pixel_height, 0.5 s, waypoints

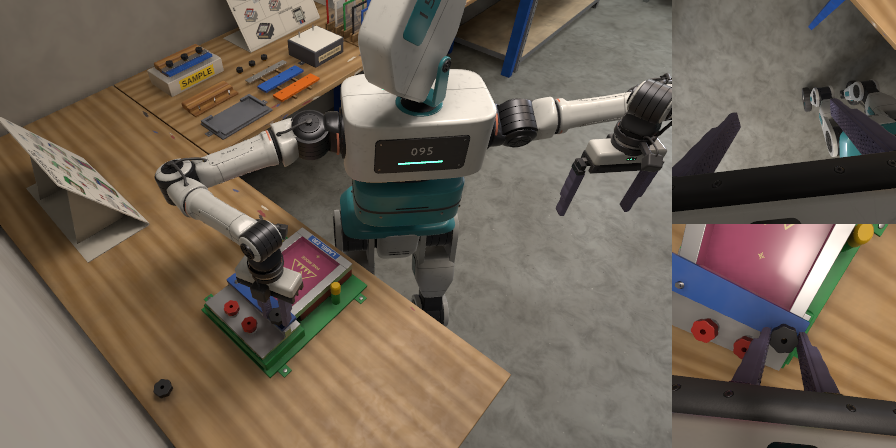R -151 920 541, 0 100 -1, 91 0 -42, 38. L 529 738 688, 0 100 0, -100 0 -7, 128. Base. Camera 1026, -2 75 66, 100 2 0

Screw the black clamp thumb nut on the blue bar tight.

R276314107500627499490 L593205289 B500500500
